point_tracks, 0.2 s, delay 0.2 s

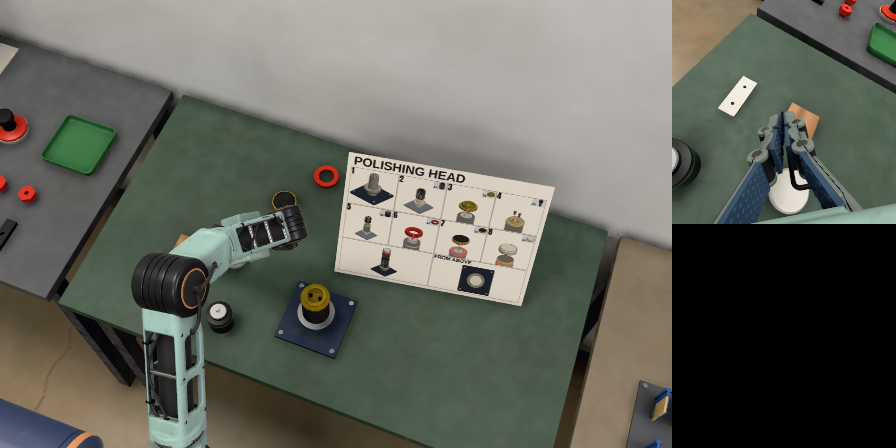R -290 60 1693, -71 20 68, -24 -97 4, 3. Base. Camera 1614, 0 -48 -88
0: (234.6, 240.2, 1.612)
1: (201.2, 256.1, 1.692)
2: (198.7, 245.5, 1.693)
base: (0.000, 0.000, 0.000)

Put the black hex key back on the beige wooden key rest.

0: (220.9, 238.8, 1.640)
1: (183.0, 248.9, 1.713)
2: (183.5, 239.9, 1.717)
